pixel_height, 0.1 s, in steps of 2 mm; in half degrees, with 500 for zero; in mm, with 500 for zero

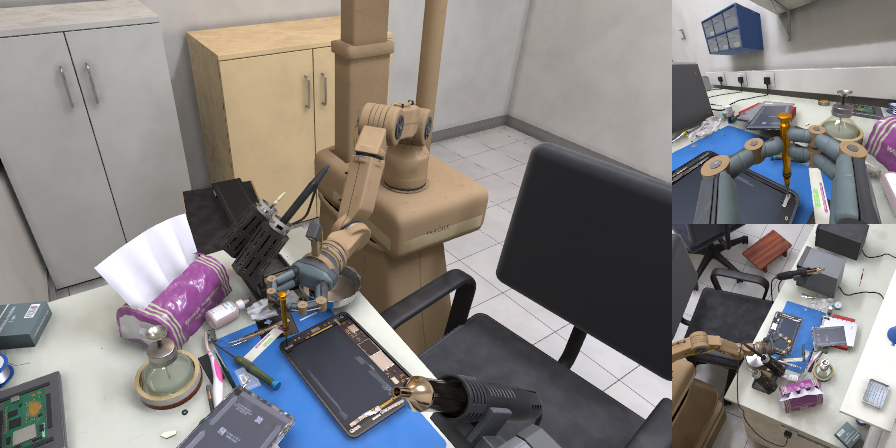R -78 494 516, -46 -1 -89, -89 0 46, 2, tips 0 -7 107, 10 9 110, -10 9 110. Camera 1337, 0 55 83, 100 0 0

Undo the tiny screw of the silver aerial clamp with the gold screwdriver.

R282309421500488500498t500515483i500489494m500488494
